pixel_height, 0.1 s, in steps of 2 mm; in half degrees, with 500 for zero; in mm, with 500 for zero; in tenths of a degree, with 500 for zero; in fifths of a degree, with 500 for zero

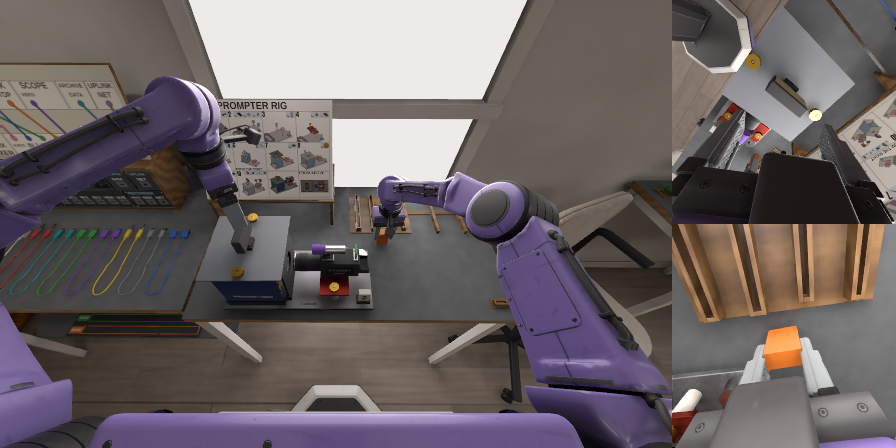R 161 680 495, 0 100 0, 100 0 5, 39. L -221 386 353, 0 100 0, -51 0 86, 91. Base. Head 0 52. Camera 1530, 0 78 62, 100 0 0

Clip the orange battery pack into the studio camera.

R382233425500500500490 L231206572 B500500500
